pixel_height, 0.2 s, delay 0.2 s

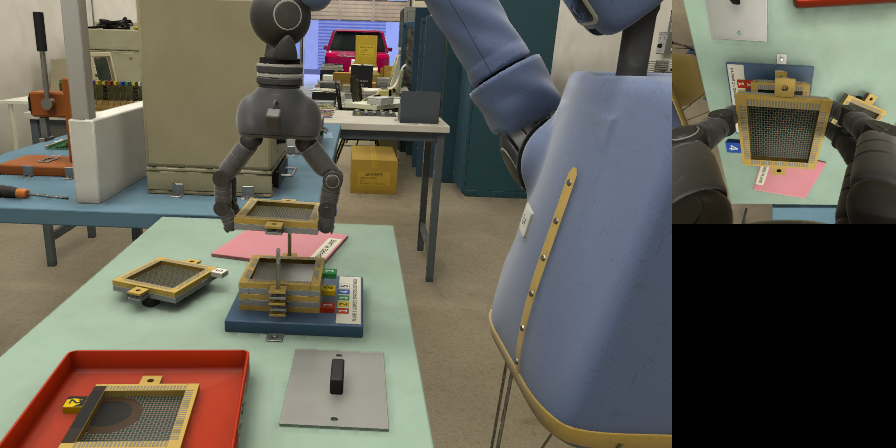R -75 230 791, -1 100 0, -100 -1 5, 107, tips 0 -68 177, 15 62 178, -15 62 178. Base. Camera 379, 1 29 96, 100 -3 0

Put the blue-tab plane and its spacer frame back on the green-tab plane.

R280224138500499498485t500522500i500483500m500481499 B500500500
